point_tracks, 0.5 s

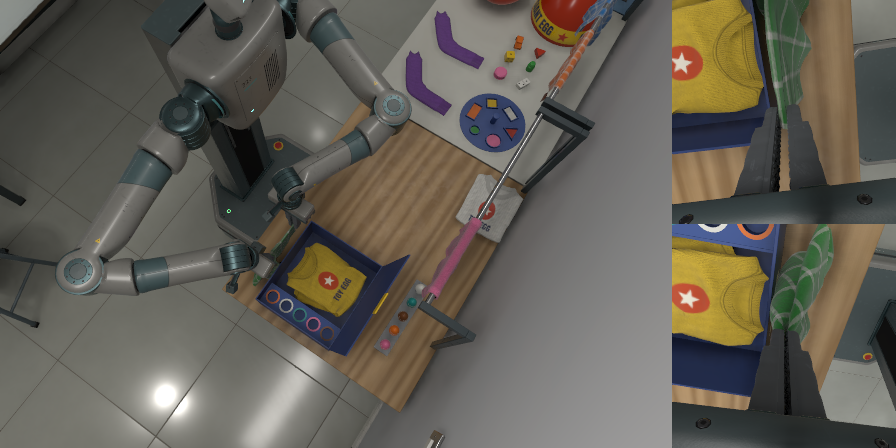R -202 103 1423, 19 7 98, -83 -51 20, 2. L -127 -4 1458, -2 38 93, -83 -52 20, 8. Base. Camera 1586, 1 -30 -95
0: (253.3, 257.3, 1.306)
1: (270.5, 259.3, 1.421)
2: (264.6, 255.4, 1.426)
10: (291.0, 205.6, 1.346)
11: (290.0, 219.3, 1.460)
12: (297.5, 224.0, 1.455)
base: (0.000, 0.000, 0.000)

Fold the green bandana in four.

0: (270.4, 269.9, 1.322)
1: (288.1, 272.2, 1.434)
2: (282.9, 268.8, 1.440)
10: (306.8, 218.2, 1.362)
11: (307.8, 232.9, 1.474)
12: (314.1, 236.8, 1.467)
